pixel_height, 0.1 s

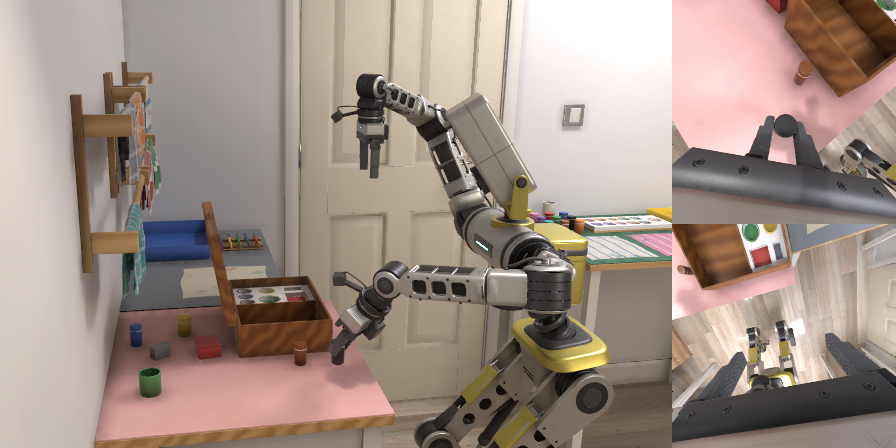R 90 339 1853, 0 100 0, -18 0 98, 110. L 19 632 1415, -47 82 33, 57 -1 82, 27. Base. Camera 716, 0 25 97, 100 -2 0

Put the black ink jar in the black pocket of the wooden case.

R368168377 L341328113500500500495
